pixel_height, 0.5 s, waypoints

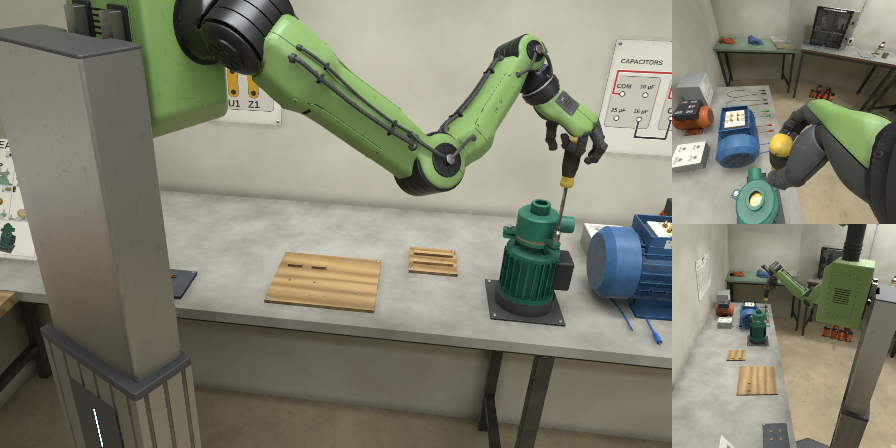R 459 384 1068, 23 90 37, 78 6 -62, 56, tips 15 11 124, 24 82 126, 7 82 125, -10 40 66. Base. Camera 767, 1 46 89, 100 -2 0

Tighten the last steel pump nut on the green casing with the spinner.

R568149382475470508501t500500500i500500499m500500500r500500500 B500500500
